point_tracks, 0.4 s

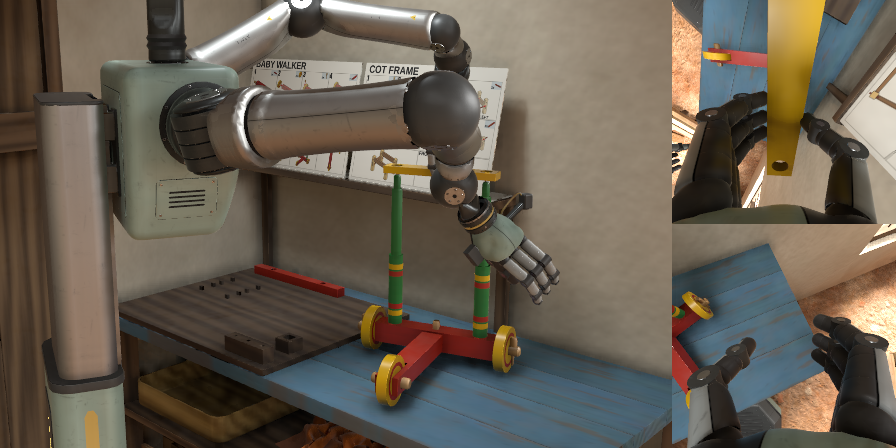R 329 99 1457, 60 70 40, 44 13 -89, 65, tips 0 -42 145, 23 41 147, 0 41 147, -23 41 147. L 240 -120 1804, -1 97 22, 43 -20 88, 34, tips 0 27 144, 23 -25 147, 0 -25 146, -23 -25 147. Base. Camera 731, 0 -97 -23
0: (489.7, 232.4, 1.409)
1: (511.1, 276.0, 1.495)
2: (542.7, 285.6, 1.419)
3: (0.000, -0.042, 0.145)
4: (0.023, 0.041, 0.147)
5: (0.000, 0.041, 0.147)
6: (-0.023, 0.041, 0.147)
10: (449.7, 109.9, 1.778)
11: (451.5, 164.8, 1.828)
12: (443.7, 168.4, 1.780)
13: (0.000, 0.027, 0.144)
14: (0.023, -0.025, 0.147)
15: (0.000, -0.025, 0.146)
16: (-0.023, -0.025, 0.147)
base: (0.000, 0.000, 0.000)

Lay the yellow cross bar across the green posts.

0: (489.7, 232.4, 1.409)
1: (510.9, 275.9, 1.495)
2: (542.9, 285.7, 1.418)
3: (0.000, -0.043, 0.145)
6: (-0.023, 0.040, 0.147)
10: (449.9, 115.1, 1.778)
11: (450.7, 170.3, 1.823)
12: (445.1, 173.0, 1.788)
13: (0.000, 0.003, 0.135)
14: (0.023, -0.011, 0.143)
15: (0.000, -0.012, 0.142)
16: (-0.023, -0.012, 0.143)
